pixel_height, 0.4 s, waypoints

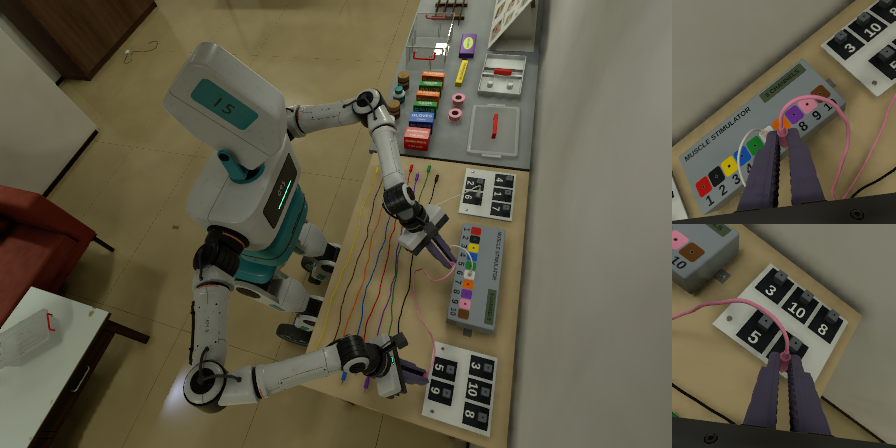R 44 1007 141, 56 83 -7, 15 -19 -97, 11. L 149 948 424, 48 83 -29, -71 18 -68, 11. Base. Camera 1129, -15 85 51, 99 17 0

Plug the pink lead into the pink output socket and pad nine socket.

R434383115517519475489 L469286169472482489489 B500500500
